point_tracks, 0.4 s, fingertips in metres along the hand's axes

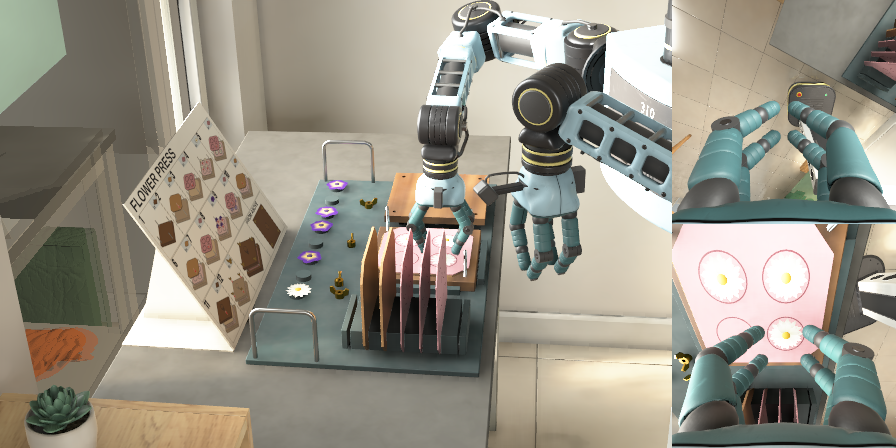R 184 31 1960, 5 88 47, 98 4 -18, 39, tips 18 -28 131, 19 27 131, -19 27 131, -19 -27 131. L 259 48 1401, 5 88 47, -27 -44 86, 8, tips 19 12 131, 19 -12 131, -19 -12 131, -19 12 131. Base. Camera 1028, -5 -88 -47
0: (439.6, 178.7, 1.904)
1: (423.3, 239.9, 1.965)
2: (456.8, 241.2, 1.955)
3 thumb: (0.018, -0.028, 0.131)
4 index: (0.019, 0.027, 0.131)
5 middle: (-0.019, 0.027, 0.131)
6 ring: (-0.019, -0.027, 0.131)
10: (545.3, 174.7, 1.345)
11: (537.2, 256.1, 1.413)
12: (546.6, 266.4, 1.390)
13 thumb: (0.019, 0.012, 0.131)
14 index: (0.019, -0.012, 0.131)
15 middle: (-0.019, -0.012, 0.131)
16 ring: (-0.019, 0.012, 0.131)
base: (0.000, 0.000, 0.000)

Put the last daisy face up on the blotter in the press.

0: (378.7, 164.2, 1.867)
1: (362.6, 227.0, 1.928)
2: (399.6, 228.3, 1.917)
3 thumb: (0.018, -0.031, 0.131)
4 index: (0.019, 0.030, 0.131)
5 middle: (-0.019, 0.030, 0.131)
6 ring: (-0.019, -0.030, 0.131)
10: (545.5, 174.6, 1.345)
11: (537.5, 256.1, 1.413)
12: (546.9, 266.4, 1.389)
